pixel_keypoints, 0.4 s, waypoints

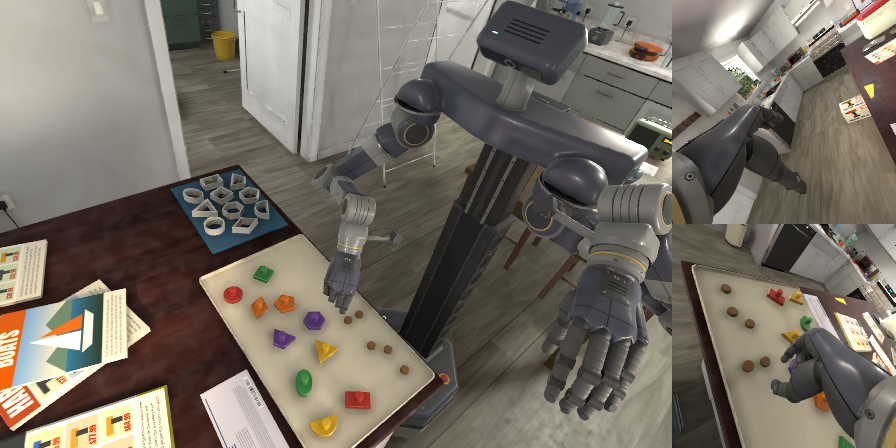R 20 194 939, -12 74 66, -19 63 -75, 18, tips 15 24 124, 15 70 125, 6 43 74, -10 40 66, -22 39 59. L 269 178 467, -32 89 32, 41 -17 89, 96, tips 15 12 123, 21 -106 124, 4 -106 125, -13 -107 122, -28 -104 102. Base. Camera 821, 12 -73 -67

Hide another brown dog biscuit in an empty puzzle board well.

R520588499513624501511646494t500499500i500500500m501501500r500500499l501500500 L768591500 B500500500
